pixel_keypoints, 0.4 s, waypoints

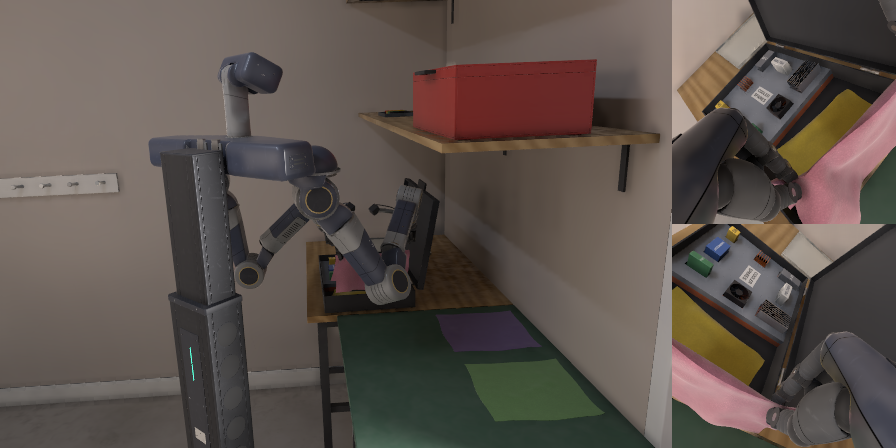R 205 96 1673, 3 97 25, 0 -25 97, 0, tips 15 37 125, 17 50 125, 6 45 64, -10 42 58, -21 41 52. L 18 100 1686, 16 97 20, -34 24 -91, 0, tips 15 -37 125, 17 -51 126, 6 -45 64, -10 -43 57, -22 -42 52. Base. Camera 721, -4 -97 -25

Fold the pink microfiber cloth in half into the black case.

R566499472565555472565552473t501508498i501492497m500499503r500499502l500499502 L500499481504555481507552481t501490497i501509497m500500500r499500499l501500500 B500500500
